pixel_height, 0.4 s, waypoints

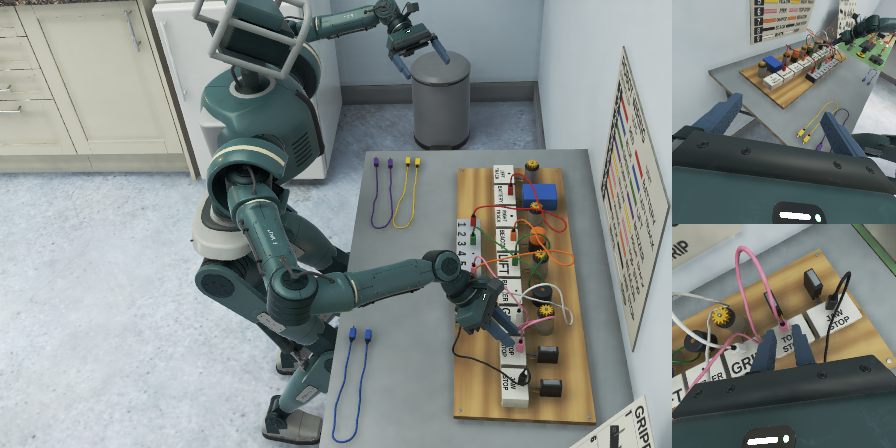R 212 1210 956, 62 75 -25, -38 0 -92, 23. L 123 1068 1753, 43 39 -81, -88 -1 -47, 110. Base. Camera 1293, -7 67 74, 99 11 0

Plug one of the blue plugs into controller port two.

R489311149529520517505 L426065224
